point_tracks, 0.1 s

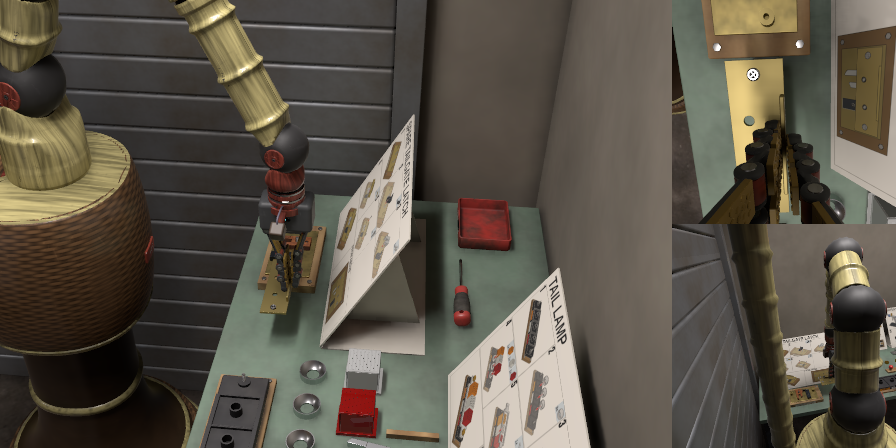R -83 97 1503, 1 80 60, 99 6 -9, 4. Base. Camera 1078, 0 -80 -59
0: (287.0, 223.7, 1.432)
1: (283.3, 275.6, 1.504)
2: (296.0, 276.4, 1.502)
base: (0.000, 0.000, 0.000)

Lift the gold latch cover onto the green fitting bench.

0: (284.6, 240.1, 1.424)
1: (281.8, 291.9, 1.495)
2: (292.6, 292.6, 1.494)
